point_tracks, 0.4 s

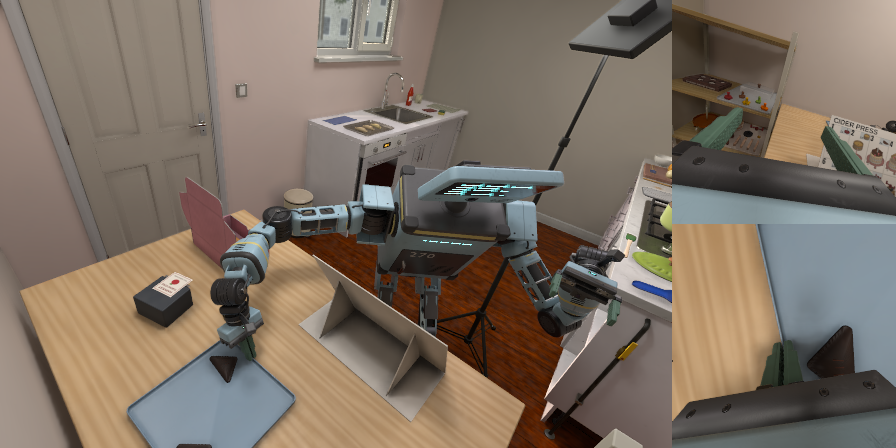R -240 366 926, 17 92 35, -61 38 -70, 3. L 574 189 769, -62 43 -66, -78 -43 45, 110. Base. Camera 850, 10 -84 -54
0: (237.7, 318.4, 0.884)
1: (252.6, 350.7, 0.934)
2: (246.2, 356.1, 0.918)
10: (586.7, 276.4, 0.848)
11: (550.8, 289.6, 0.798)
12: (613.1, 319.9, 0.740)
base: (0.000, 0.000, 0.000)

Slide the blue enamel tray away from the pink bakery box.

0: (224.1, 328.9, 0.853)
1: (240.0, 362.0, 0.902)
2: (234.1, 367.0, 0.888)
10: (586.7, 276.6, 0.847)
11: (550.8, 289.7, 0.798)
12: (613.1, 320.1, 0.739)
